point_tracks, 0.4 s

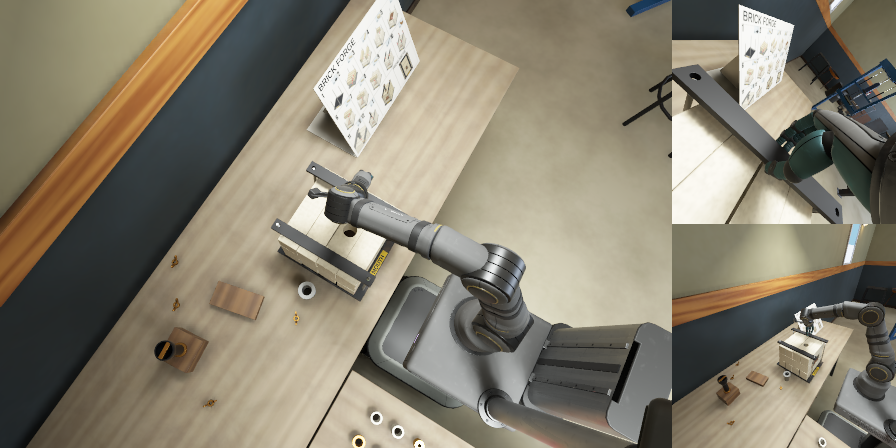R 55 -81 1059, -1 27 96, 52 -82 23, 25, tips 13 20 105, 18 56 106, 3 57 105. Base. Camera 1243, 0 -27 -96
0: (359.9, 172.4, 0.943)
1: (352.4, 197.9, 1.054)
2: (361.4, 183.7, 1.064)
3: (0.013, 0.020, 0.105)
4: (0.018, 0.056, 0.106)
5: (0.003, 0.057, 0.105)
base: (0.000, 0.000, 0.000)

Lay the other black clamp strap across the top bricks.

0: (360.3, 172.2, 0.943)
1: (354.3, 195.3, 1.055)
2: (360.3, 185.9, 1.062)
3: (0.015, 0.044, 0.097)
4: (0.017, 0.039, 0.100)
5: (0.003, 0.050, 0.102)
